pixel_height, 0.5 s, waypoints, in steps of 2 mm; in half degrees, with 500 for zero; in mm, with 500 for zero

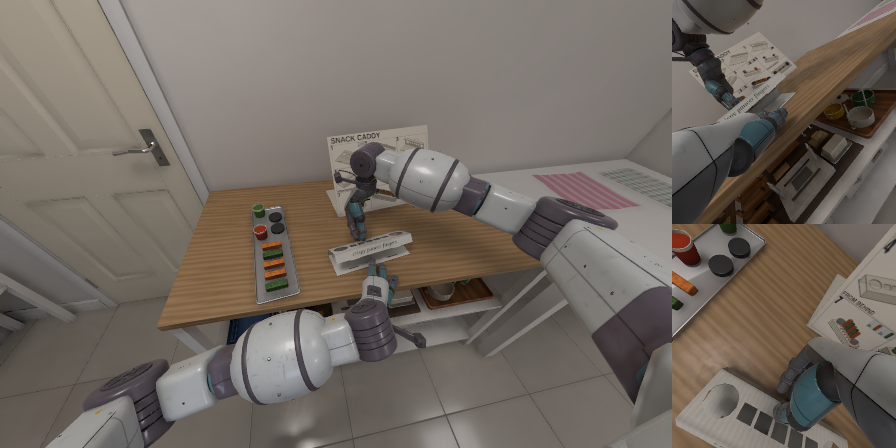R 80 544 529, 17 77 -62, -26 64 72, 17, tips 21 37 154, 30 75 154, 6 75 154. L 110 626 318, 3 99 17, -15 17 -97, 36, tips 72 -128 92, 38 -176 120, 6 -193 122. Camera 1389, 0 68 73, 100 0 0

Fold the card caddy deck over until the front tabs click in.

R358235420500502500495t500505500i500500500m500500500 L372307377494500501484t500500500i499503503m500521520
